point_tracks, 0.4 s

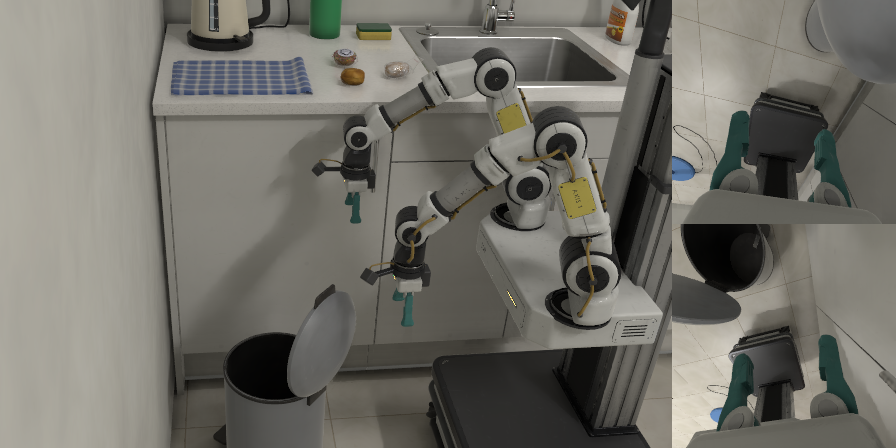R 40 -34 1790, -4 86 51, -13 -51 85, 72. L 137 171 1564, -4 86 51, -13 -51 85, 72. Camera 1564, 5 -86 -51
0: (355.0, 162.1, 1.730)
1: (355.1, 218.3, 1.751)
2: (349.1, 198.9, 1.830)
10: (407.6, 257.7, 1.503)
11: (397.6, 293.8, 1.603)
12: (406.9, 320.9, 1.525)

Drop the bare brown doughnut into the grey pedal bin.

0: (356.3, 146.3, 1.710)
1: (356.4, 203.3, 1.732)
2: (350.3, 184.3, 1.810)
10: (409.4, 240.7, 1.483)
11: (399.1, 278.3, 1.583)
12: (408.7, 305.0, 1.505)
